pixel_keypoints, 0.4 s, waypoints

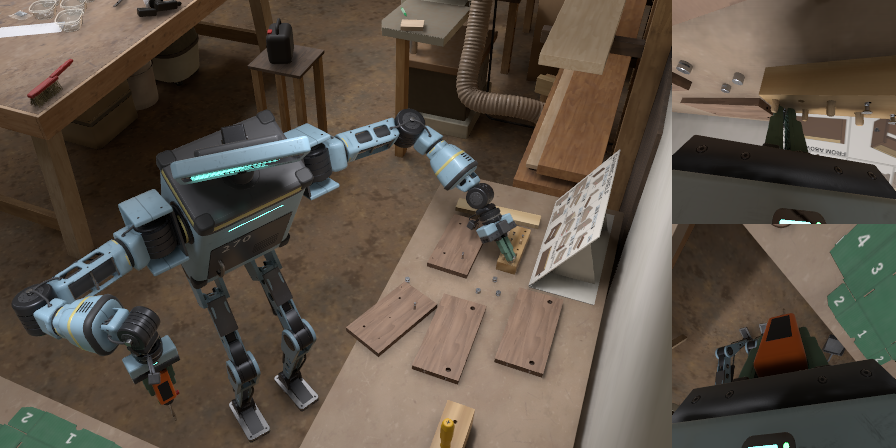R -409 375 1554, 5 74 67, -82 42 -39, 42. L 536 100 2037, 45 89 2, 81 -42 40, 5. Base. Camera 2312, -5 -73 -68

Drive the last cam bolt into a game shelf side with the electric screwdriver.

R313689500336728498316745501 L656495503674545503670548505 B500500500
